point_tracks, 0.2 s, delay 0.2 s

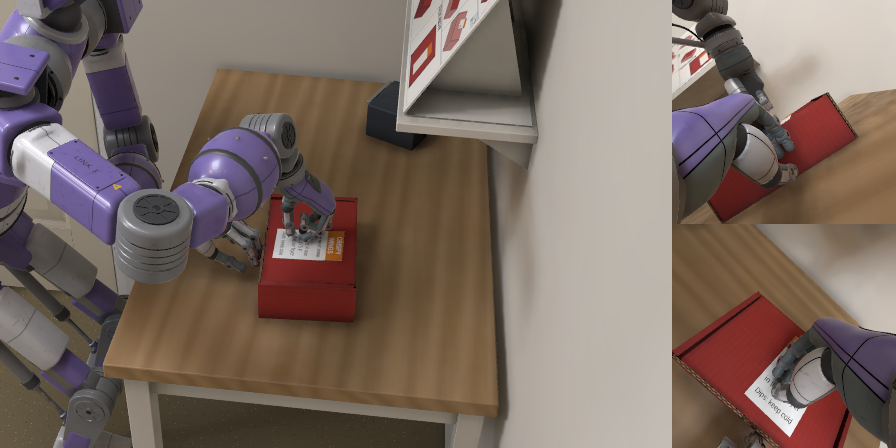R -63 10 1611, -29 72 63, 94 11 32, 9, tips 15 37 124, 24 59 126, 7 61 127, -10 40 66. L -150 63 1625, 65 64 41, -75 46 48, 16, tips 15 -31 124, 23 -62 126, 6 -61 125, -10 -40 66. Base. Camera 1892, 4 -78 -63
0: (317.4, 174.9, 1.536)
1: (288.8, 228.2, 1.606)
2: (305.2, 230.0, 1.616)
3: (0.015, 0.037, 0.124)
4: (0.024, 0.059, 0.126)
5: (0.007, 0.061, 0.127)
6: (-0.010, 0.040, 0.066)
10: (195.4, 214.2, 1.576)
11: (238.5, 264.9, 1.633)
12: (253.5, 255.6, 1.616)
13: (0.015, -0.031, 0.124)
14: (0.023, -0.062, 0.126)
15: (0.006, -0.061, 0.125)
16: (-0.010, -0.040, 0.066)
base: (0.000, 0.000, 0.000)

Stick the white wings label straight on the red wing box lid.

0: (298.5, 176.7, 1.537)
1: (269.3, 229.3, 1.607)
2: (285.7, 231.4, 1.616)
4: (0.024, 0.058, 0.126)
5: (0.007, 0.063, 0.129)
10: (196.2, 214.4, 1.576)
11: (238.8, 265.3, 1.634)
12: (254.4, 255.8, 1.617)
15: (0.006, -0.064, 0.126)
16: (-0.010, -0.040, 0.065)
